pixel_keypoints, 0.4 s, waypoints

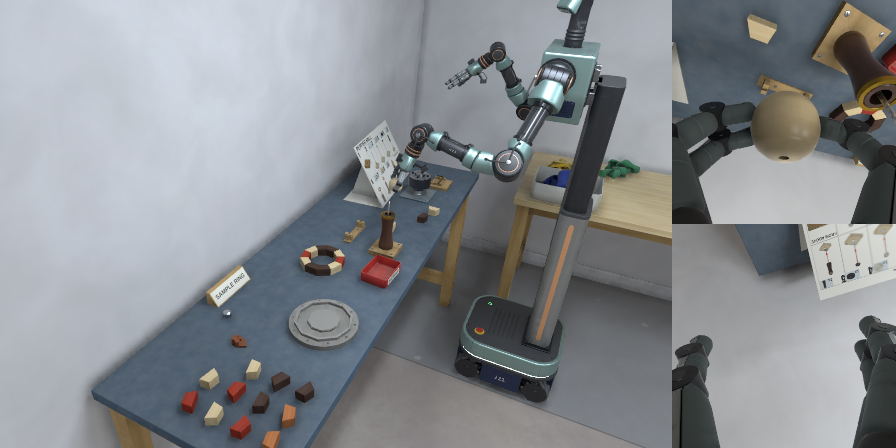R 565 -663 2300, -66 45 60, -55 25 -80, 126, tips 0 -75 146, 12 74 147, -12 74 147. L 222 -143 1860, -37 78 51, -11 50 -86, 45, tips 0 33 131, 12 -29 131, -12 -28 131. Base. Camera 1028, 2 -86 -50

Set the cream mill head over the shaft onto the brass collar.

R638267500t500500500 L567404443554453436549444430t500493497i500506499m500506499 B500500500
